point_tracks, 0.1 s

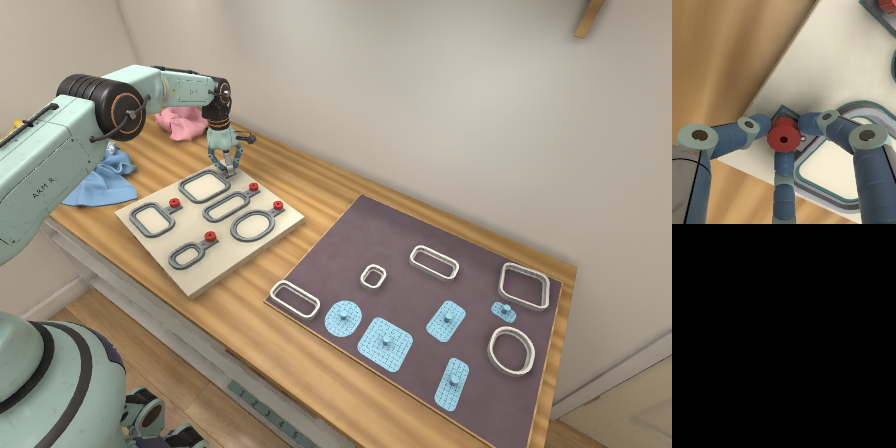R -338 -179 1094, -4 69 72, -62 55 -56, 27, tips 0 -21 146, 20 11 146, -18 11 146. Base. Camera 1551, 4 -69 -72
0: (220.8, 133.3, 1.007)
1: (234.1, 163.1, 1.107)
2: (222.2, 169.9, 1.081)
3: (0.000, -0.021, 0.146)
4: (0.020, 0.011, 0.146)
5: (-0.018, 0.011, 0.146)
base: (0.000, 0.000, 0.000)

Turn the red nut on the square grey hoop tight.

0: (220.9, 133.2, 1.007)
1: (233.4, 163.7, 1.105)
2: (223.1, 169.3, 1.083)
3: (0.000, -0.017, 0.146)
4: (0.016, 0.009, 0.146)
5: (-0.014, 0.009, 0.146)
